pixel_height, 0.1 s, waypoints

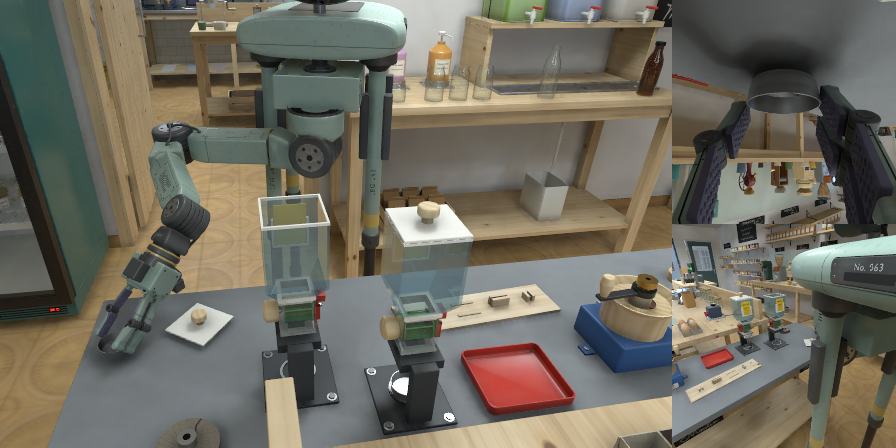R -388 599 660, -43 64 -63, 83 0 -56, 54. Base. Camera 637, 1 49 87, 100 -1 0

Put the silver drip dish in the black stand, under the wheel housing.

R116324060501501500494 B500500500
